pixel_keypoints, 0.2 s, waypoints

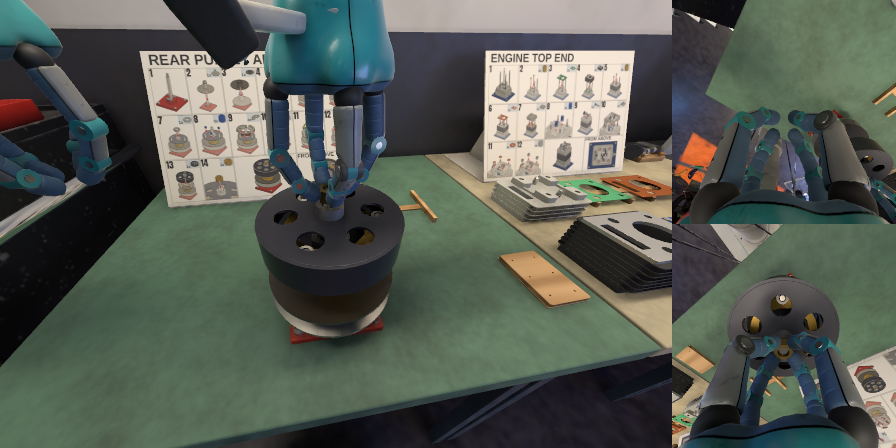R -6 -35 201, -1 79 62, -35 -58 74, 15, tips 0 -14 123, 13 0 123, 0 14 123, -15 0 122. L -226 -44 187, 1 79 61, -3 -61 79, 18, tips 0 15 123, 15 0 123, 0 -16 124, -15 0 123. Base. Head -9 38. Camera 269, 0 -79 -62

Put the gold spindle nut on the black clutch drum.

R490161504490449530494433481t500510495i486499493m500486493r513499493 L101115505249408494212433513t500499500i500500501m500500500r500500500
